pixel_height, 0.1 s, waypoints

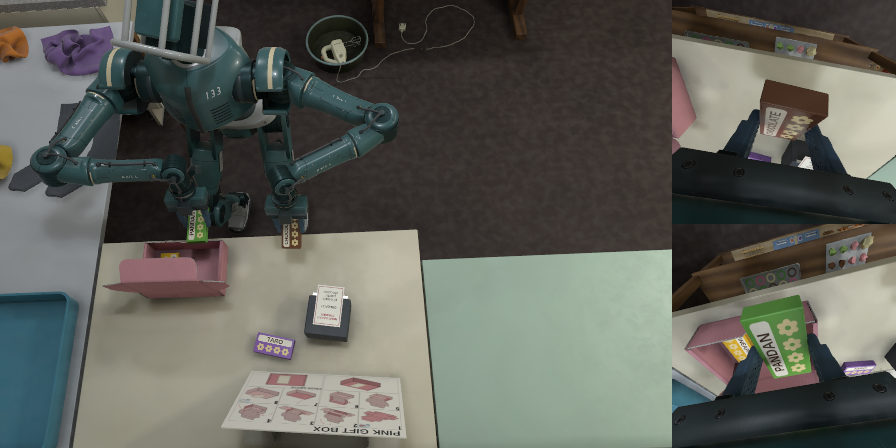R -479 1367 552, 3 94 -34, 100 -2 3, 55. L -204 1369 531, -1 97 -25, 100 0 -4, 55. Base. Camera 1512, -5 93 37, 100 5 0

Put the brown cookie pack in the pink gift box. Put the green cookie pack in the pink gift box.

R196222145500498500498 L290227143500499500498 B498472499
